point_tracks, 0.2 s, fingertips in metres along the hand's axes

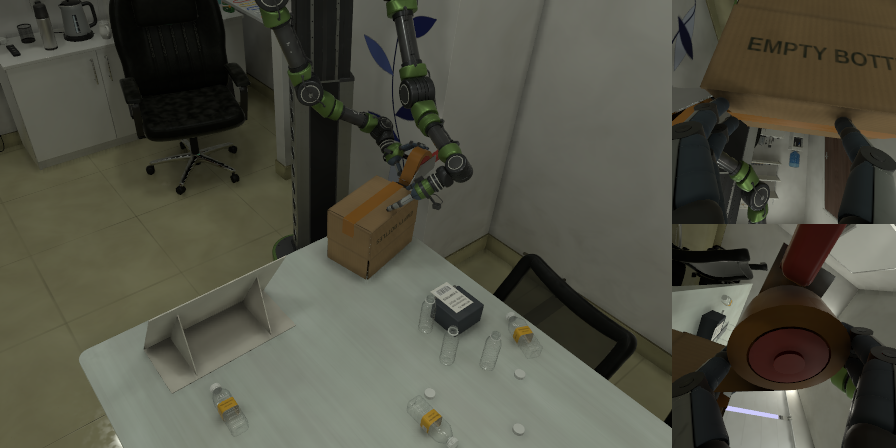R 301 -226 2135, 67 38 -64, 38 -91 -15, 99, tips 0 -55 145, 12 62 146, -12 61 147. L 226 -87 1964, -54 24 81, -64 51 -58, 113, tips 0 67 146, 12 -67 147, -12 -59 149. Base. Camera 2131, 2 -78 -62
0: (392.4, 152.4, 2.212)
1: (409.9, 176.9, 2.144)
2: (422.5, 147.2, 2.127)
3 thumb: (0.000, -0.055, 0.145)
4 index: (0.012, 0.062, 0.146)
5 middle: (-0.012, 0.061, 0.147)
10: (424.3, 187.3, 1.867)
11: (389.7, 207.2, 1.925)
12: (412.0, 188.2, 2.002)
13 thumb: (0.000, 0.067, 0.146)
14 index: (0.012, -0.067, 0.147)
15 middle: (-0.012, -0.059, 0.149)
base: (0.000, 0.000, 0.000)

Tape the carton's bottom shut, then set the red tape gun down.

0: (393.0, 145.1, 2.190)
1: (410.9, 166.8, 2.115)
2: (423.3, 141.3, 2.110)
3 thumb: (0.000, -0.018, 0.141)
4 index: (0.012, 0.030, 0.147)
5 middle: (-0.012, 0.025, 0.147)
10: (423.5, 188.3, 1.872)
11: (390.6, 206.9, 1.937)
12: (410.5, 189.9, 2.004)
13 thumb: (0.000, 0.060, 0.147)
14 index: (0.012, -0.062, 0.148)
15 middle: (-0.012, -0.061, 0.148)
